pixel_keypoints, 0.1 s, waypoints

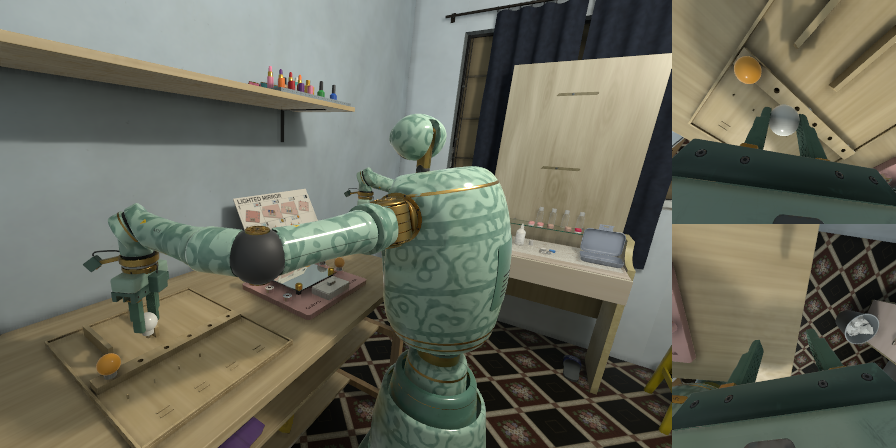R 120 7 1380, -5 96 26, 25 -24 94, 62. L -403 206 666, -5 96 26, 7 -26 96, 36. Base. Camera 500, 5 -97 -26

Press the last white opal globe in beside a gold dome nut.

R528461500 L332540553341612523334618578 B500500500
